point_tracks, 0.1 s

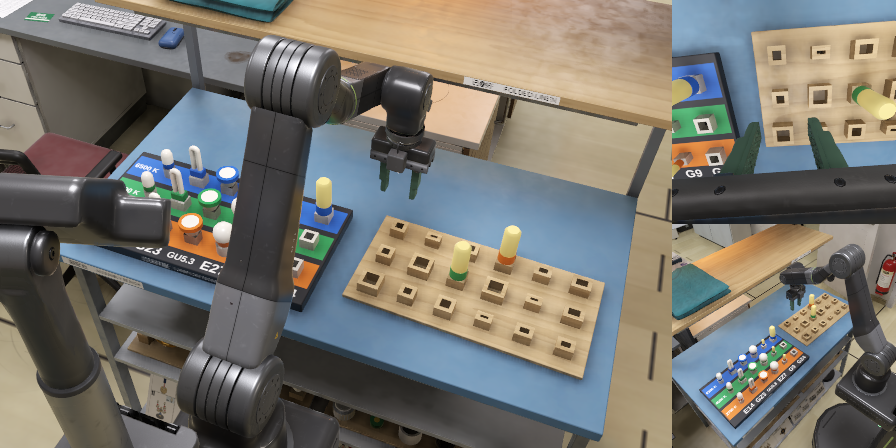R 122 -70 1399, -2 70 71, 92 29 -26, 47. Base. Camera 1997, 1 -70 -71
0: (403.1, 138.2, 1.313)
1: (381.7, 182.2, 1.407)
2: (414.5, 191.7, 1.390)
base: (0.000, 0.000, 0.000)

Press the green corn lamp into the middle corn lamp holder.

0: (431.8, 152.7, 1.299)
1: (408.7, 196.4, 1.393)
2: (442.2, 206.1, 1.375)
